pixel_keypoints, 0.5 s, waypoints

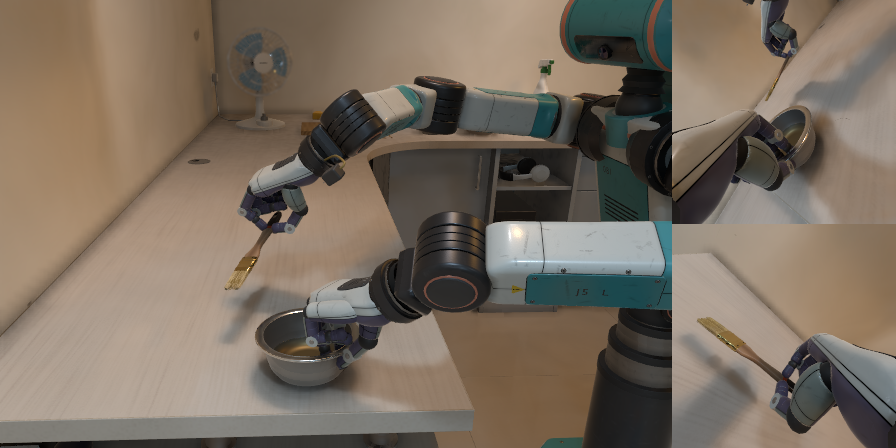R -104 13 874, -12 86 49, -98 -18 8, 0, tips 19 37 104, 19 58 105, 7 33 70, -8 29 64, -17 31 56. L 1 157 665, -18 88 45, 78 40 -48, 0, tips 16 -40 122, 28 -52 120, 7 -53 123, -8 -28 65, -17 -31 57. Camera 418, 1 -94 -34

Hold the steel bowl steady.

R445392432435495454419494441t499517487i504481485m500500500r499500499l501500501 L518569501507701500494688500t504466480i492515493m498519489r500500498l500499500
